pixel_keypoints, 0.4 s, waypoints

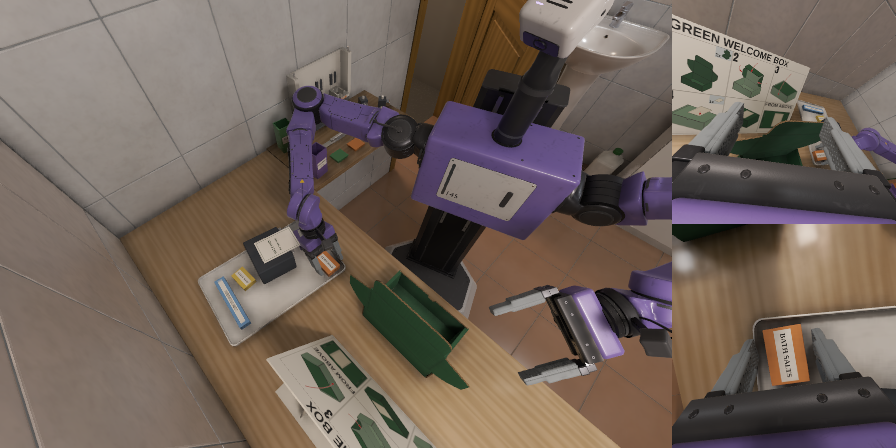R -21 115 901, 30 76 58, -75 56 -36, 66. L 274 182 467, -90 38 20, -35 -92 18, 94. Base. Camera 844, -2 -56 -83

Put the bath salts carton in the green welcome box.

R478509493499545489484563500 L759638499 B500500500
